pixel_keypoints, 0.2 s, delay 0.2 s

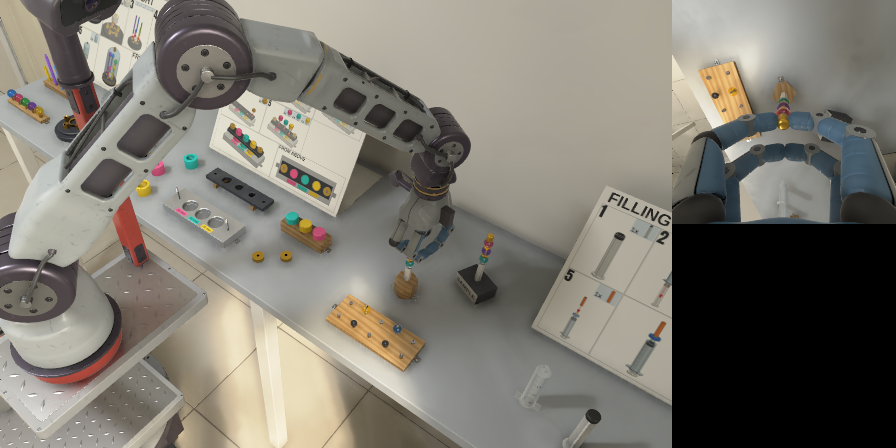R 154 49 1030, -2 71 70, 76 -45 47, 8, tips 18 -12 130, 18 12 131, -18 7 128, -18 -6 128. Camera 1697, 2 -71 -71

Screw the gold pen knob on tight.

R581469497568539505580542490t500504498i500492496m500498499r500501499
